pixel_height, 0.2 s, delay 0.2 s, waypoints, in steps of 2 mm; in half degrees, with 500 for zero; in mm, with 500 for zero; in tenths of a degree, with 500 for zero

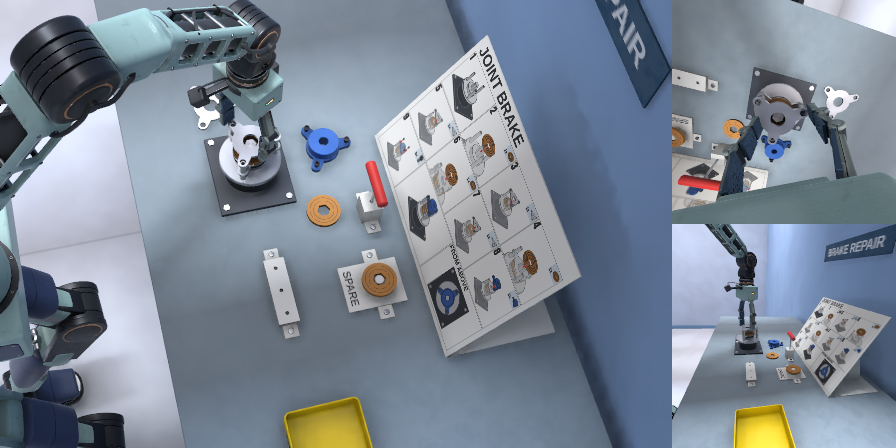R -12 1443 848, 0 100 1, -71 -1 71, 79. Base. Camera 2384, 8 90 43, 100 -9 0

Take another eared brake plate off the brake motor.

R255097485500500500489 B500500500
